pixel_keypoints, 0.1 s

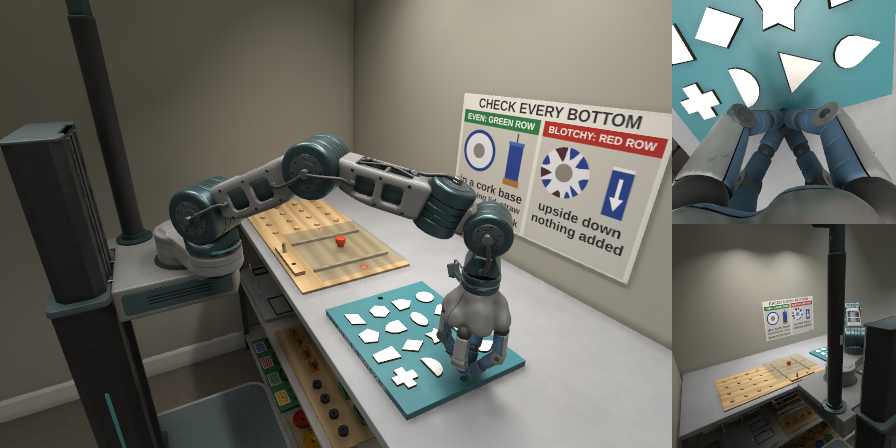R 234 247 692, 1 92 40, 79 24 -56, 6, tips 0 -12 158, 13 0 157, 0 13 158, -13 0 157. Base. Camera 558, -1 -92 -40

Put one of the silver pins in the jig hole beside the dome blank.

R637625504623704501633711506t500513493i484500491m500479488r518500490
